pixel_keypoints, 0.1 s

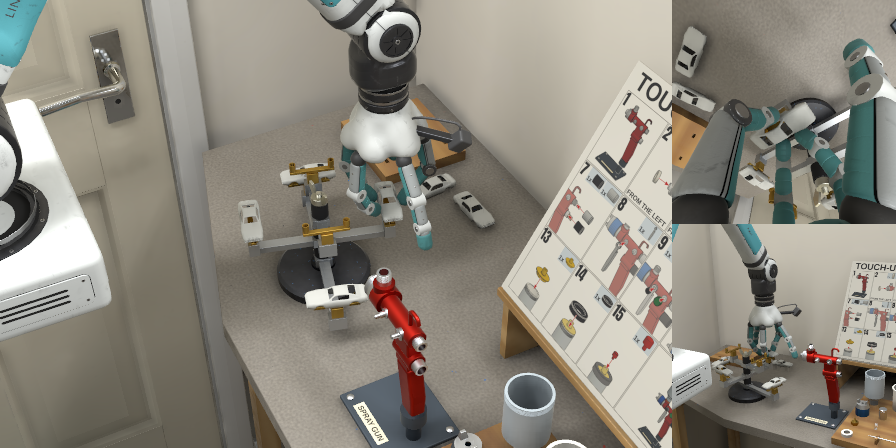R 63 -33 1416, 5 75 66, -98 15 -10, 26, tips 0 -22 147, 90 -29 145, 12 16 146, -13 16 147, -89 -29 145. Base. Camera 1030, -4 -75 -66

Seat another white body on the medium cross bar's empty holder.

R547345501567456501529465501t500499500i500500500m501501500r500501500l500500500 B500500500
